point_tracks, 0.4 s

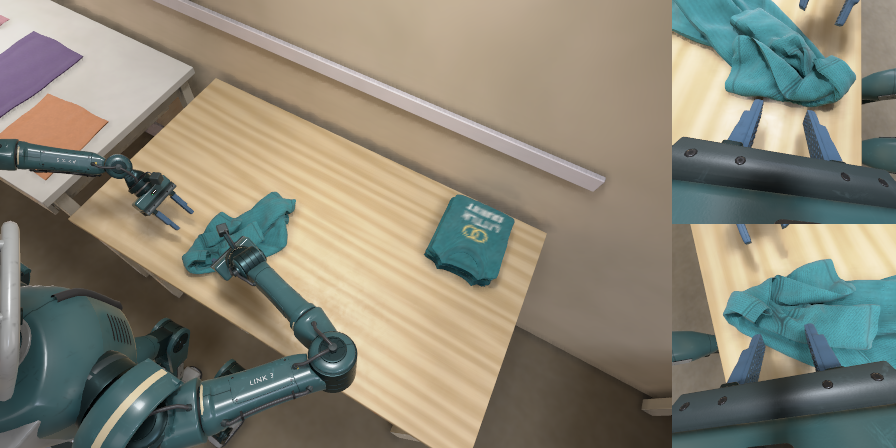R -303 82 1029, -53 -3 85, 63 -68 37, 50. L -441 -16 1084, 60 64 48, -49 77 -42, 50. Base. Camera 1844, 3 -46 -89
0: (237.0, 258.0, 0.927)
1: (213.8, 262.4, 1.017)
2: (232.9, 244.2, 1.042)
10: (146.2, 188.6, 1.026)
11: (173.0, 226.8, 1.069)
12: (189.1, 208.2, 1.099)
base: (0.000, 0.000, 0.000)

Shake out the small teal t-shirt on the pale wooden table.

0: (232.9, 257.3, 0.961)
1: (212.4, 260.1, 1.052)
2: (228.2, 244.9, 1.074)
10: (156.7, 197.7, 1.043)
11: (184.0, 233.4, 1.088)
12: (197.0, 218.0, 1.113)
